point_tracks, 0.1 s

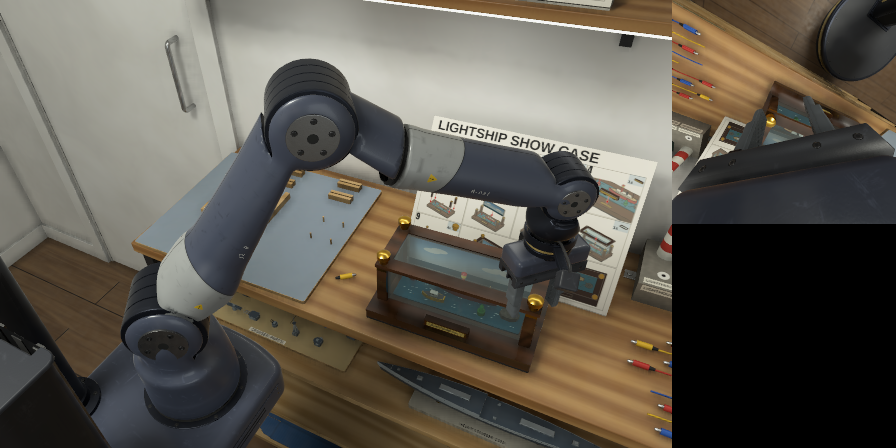R 300 119 857, 7 75 66, -96 23 -16, 56. Base. Camera 877, -6 -75 -66
0: (546.1, 244.2, 0.778)
1: (554.1, 295.2, 0.864)
2: (509.3, 307.6, 0.851)
base: (0.000, 0.000, 0.000)

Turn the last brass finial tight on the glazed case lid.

0: (537.8, 265.9, 0.744)
1: (549.9, 315.9, 0.830)
2: (496.9, 331.0, 0.816)
